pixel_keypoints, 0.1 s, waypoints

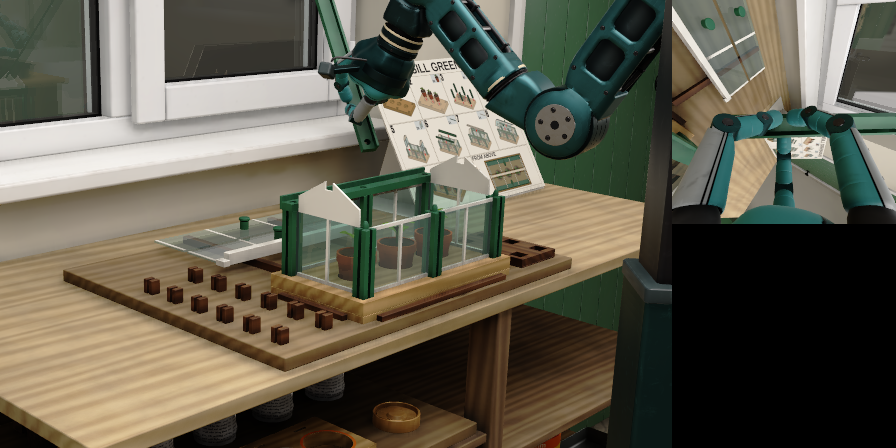R 26 -183 1609, -36 33 87, 22 -88 43, 17, tips 0 -11 149, 11 6 149, -24 14 153. Base. Camera 1380, 3 -97 -25

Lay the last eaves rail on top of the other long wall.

R547256476519334477526318475t500504498i491495494m521488490 B500500500
